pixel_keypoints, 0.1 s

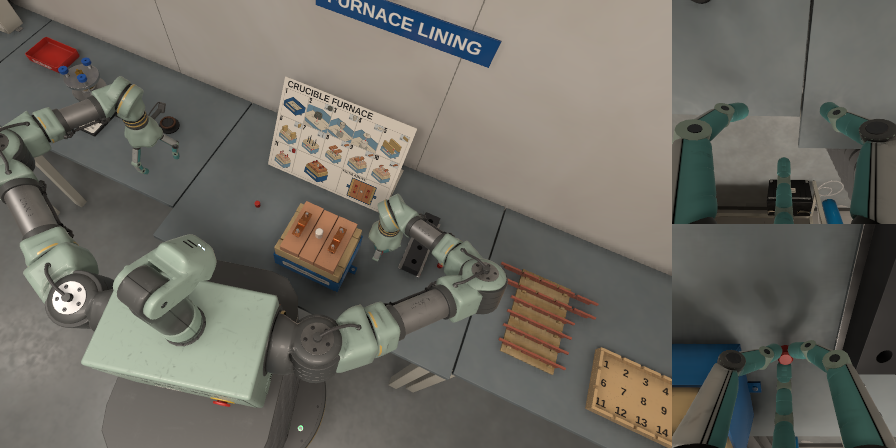R 133 77 1247, -6 45 89, 57 75 -34, 11, tips 0 -11 146, 12 7 146, -13 8 146. L -520 -197 1200, -6 45 89, 99 -7 10, 90, tips 0 54 147, 46 -27 147, -46 -27 147. Base. Camera 1953, 6 -45 -89

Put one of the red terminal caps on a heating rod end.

R552498453542522456546531458t500519488i474486482m525486483 L306357500341396500299399499t500501500i500500500m500500500 B500500500
